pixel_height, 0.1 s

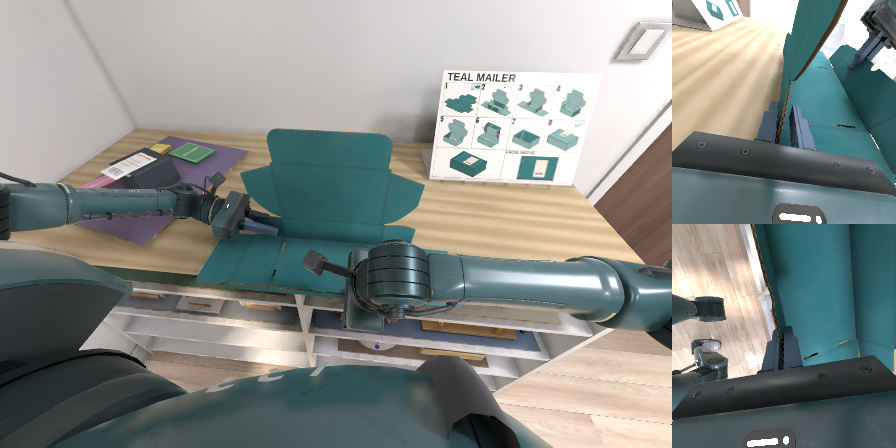R 21 420 236, -21 90 39, 11 -37 92, 3. L -145 430 422, 96 27 -10, -12 6 -99, 17. Base. Head 22 45. Camera 471, 0 71 71, 100 0 0

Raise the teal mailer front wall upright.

R348288057474500503502 L267223045494503501516 B500500500 E499500
